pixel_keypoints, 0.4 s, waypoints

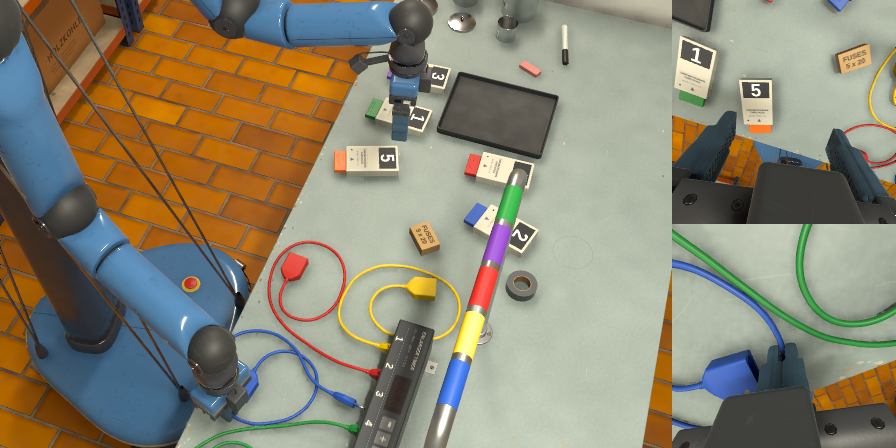R -189 324 1509, 1 59 81, -60 65 -47, 5. L 126 -206 1628, 1 58 81, -17 80 -57, 94. Camera 1427, -1 -58 -81

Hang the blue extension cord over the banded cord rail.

R386673423410723424403737425 L569266500
